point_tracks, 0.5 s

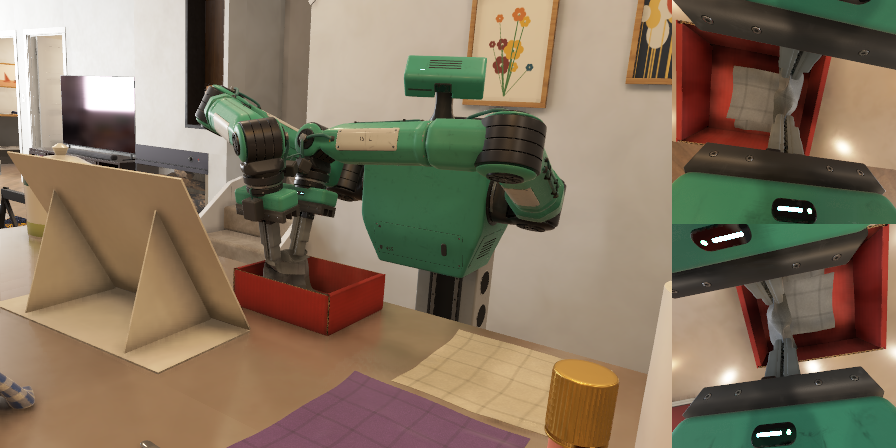R -116 52 1020, 7 93 36, 81 16 -56, 2. L -75 48 1082, -20 98 -1, -81 -16 57, 2. Base. Camera 1286, 6 -98 -20
0: (264.1, 188.8, 0.977)
1: (267.0, 250.3, 1.026)
2: (275.9, 252.6, 1.013)
10: (308.4, 187.4, 1.083)
11: (291.6, 246.9, 1.088)
12: (300.5, 249.1, 1.075)
base: (0.000, 0.000, 0.000)

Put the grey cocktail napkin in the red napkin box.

0: (274.0, 199.0, 0.970)
1: (277.4, 260.4, 1.019)
2: (285.7, 262.6, 1.008)
10: (318.1, 195.5, 1.076)
11: (302.2, 255.7, 1.080)
12: (310.3, 257.6, 1.069)
